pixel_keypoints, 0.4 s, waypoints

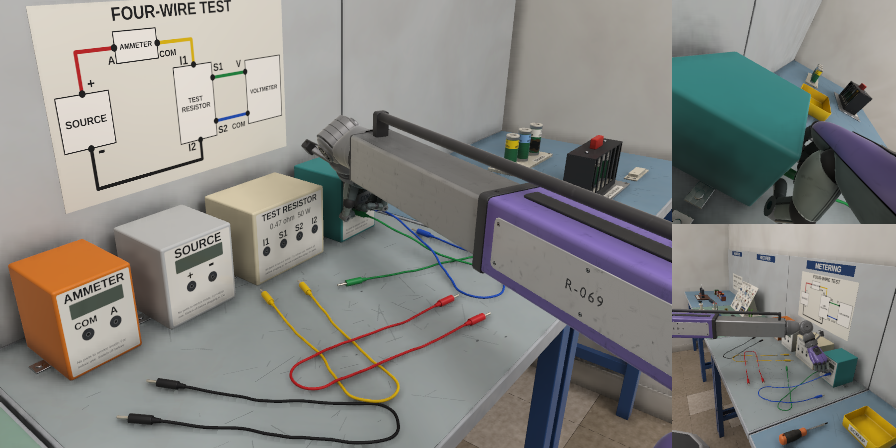R 45 -14 1241, -14 85 51, 69 -29 67, 11, tips 17 26 104, 18 69 105, 6 36 84, -9 31 77, -18 32 69. Base. Camera 532, 0 -92 -40

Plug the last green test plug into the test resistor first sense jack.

R534403493517486491529479495t499495501i499505500m500501502r500500501l501501502 B500500500
